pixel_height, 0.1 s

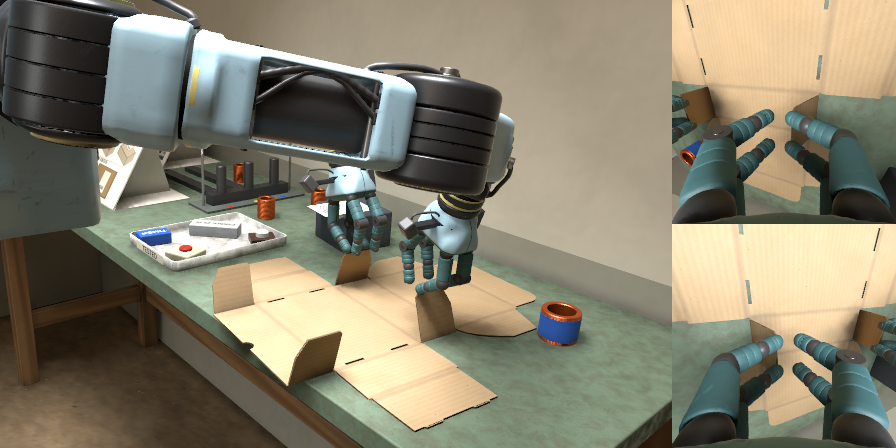R 150 372 865, -18 94 27, -53 -33 78, 10, tips 19 -8 128, 19 18 131, -19 17 131, -19 -8 128. L 54 373 1006, 19 94 -27, -52 33 79, 10, tips 18 9 127, 19 -18 131, -19 -18 131, -19 9 128. Base. Camera 454, 1 32 95, 100 -4 0

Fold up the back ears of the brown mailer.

R410290052514500509508t500492503i500501500m500500500r500493503 L369267053486500491508t500508504i500500500m500500500r500507504 B500500500
